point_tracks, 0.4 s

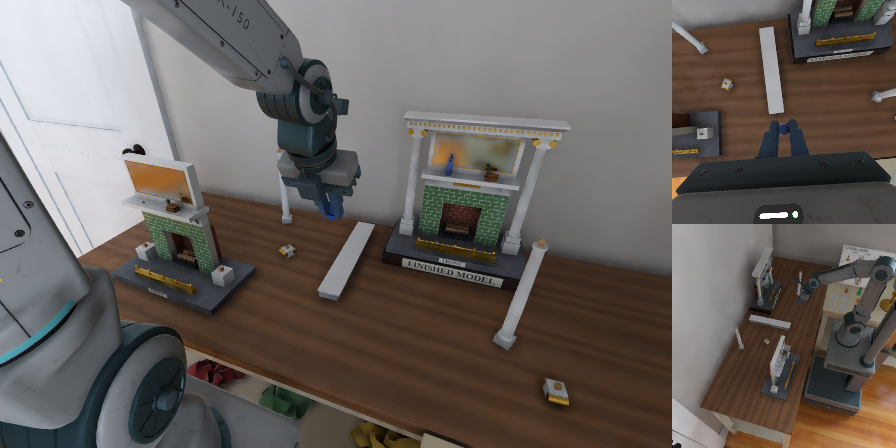R -7 -24 549, 18 58 79, 92 19 -34, 14. Base. Camera 525, -2 -85 -52
0: (314.5, 156.4, 0.454)
1: (321.6, 207.1, 0.555)
2: (339.9, 210.5, 0.543)
base: (0.000, 0.000, 0.000)

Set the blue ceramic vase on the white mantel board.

0: (240.5, 162.8, 0.433)
1: (265.4, 215.4, 0.532)
2: (275.7, 217.7, 0.525)
